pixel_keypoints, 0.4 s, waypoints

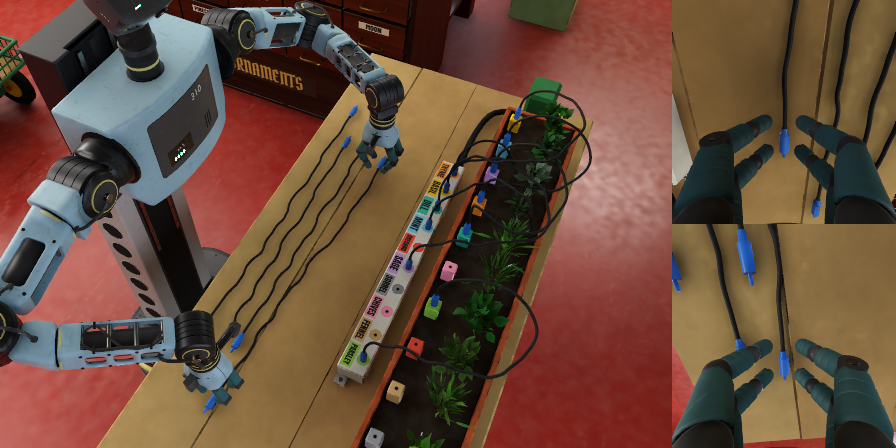R -231 313 1210, 1 58 82, 84 44 -32, 23, tips 18 -19 131, 19 20 131, -19 20 131, -19 -20 131. L 107 -156 1554, 0 61 80, -91 -33 25, 23, tips 18 20 131, 19 -20 131, -19 -19 131, -19 20 131. Base. Camera 1202, 0 -59 -81

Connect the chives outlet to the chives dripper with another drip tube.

R371711520374740518391756519t500500500i500500500m500501500r500500500 L543364515532410515550420514t500501500i500500500m500500500r500500500 B500500500
